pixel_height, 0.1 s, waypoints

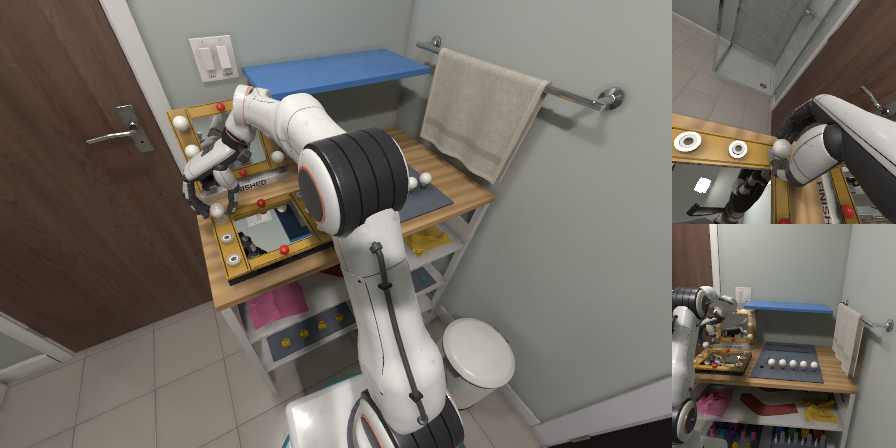R -319 495 555, -3 100 -5, -99 -4 -11, 42, tips 21 36 176, 34 99 178, 9 100 178, -14 61 81, -32 59 73. Base. Head -20 45. Camera 584, 0 71 71, 100 0 0

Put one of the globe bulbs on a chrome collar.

R217207090501499500508t500496500i500503500m500503500r500497507l502497506 B500500500 E500500
